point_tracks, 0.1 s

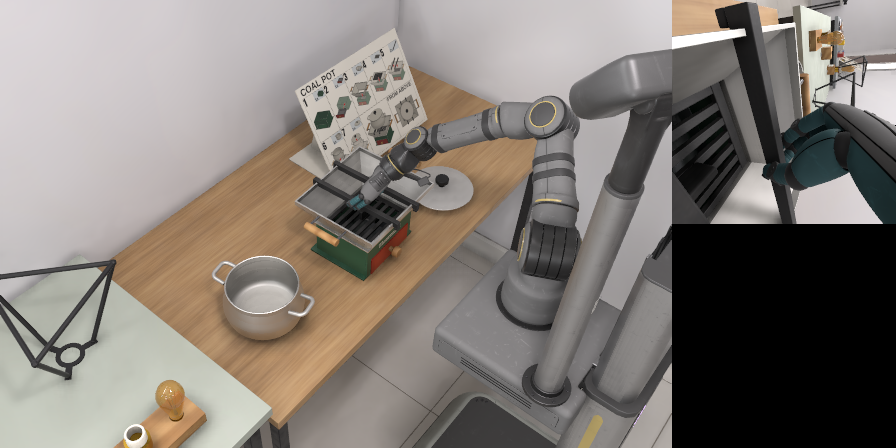R 50 -54 1739, -48 31 82, -59 58 -56, 10, tips 13 28 105, 18 51 105, 4 51 106. Base. Camera 1396, 0 -69 -72
0: (382.4, 183.2, 1.640)
1: (359.1, 197.2, 1.747)
2: (352.0, 204.2, 1.730)
3: (0.013, 0.028, 0.105)
4: (0.018, 0.051, 0.105)
5: (0.004, 0.051, 0.106)
base: (0.000, 0.000, 0.000)

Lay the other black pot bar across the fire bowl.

0: (382.4, 183.2, 1.641)
1: (359.8, 196.6, 1.749)
2: (351.3, 205.0, 1.729)
3: (0.013, 0.024, 0.105)
4: (0.018, 0.055, 0.105)
5: (0.004, 0.055, 0.106)
